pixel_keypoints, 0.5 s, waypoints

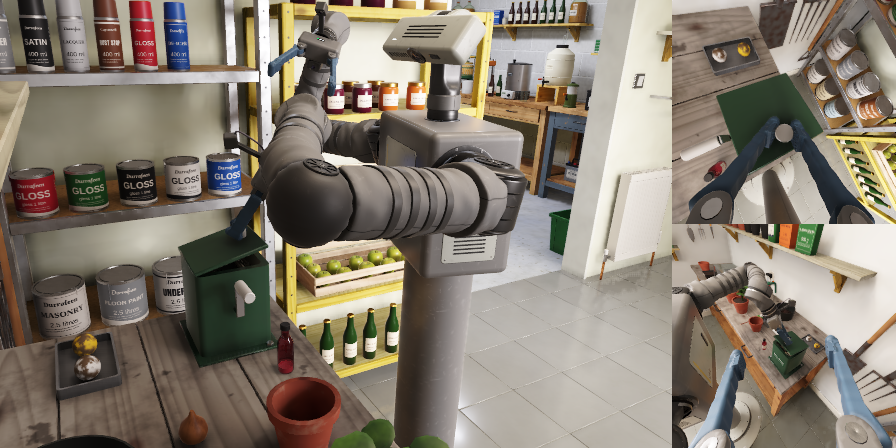R -75 -320 1163, -25 69 -68, -95 -32 2, 124. L -188 7 1013, -53 72 45, 12 -46 88, 16. Camera 1452, 2 -94 -33

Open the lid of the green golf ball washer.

R475239438482294433427271447 L416417472393483477391493492
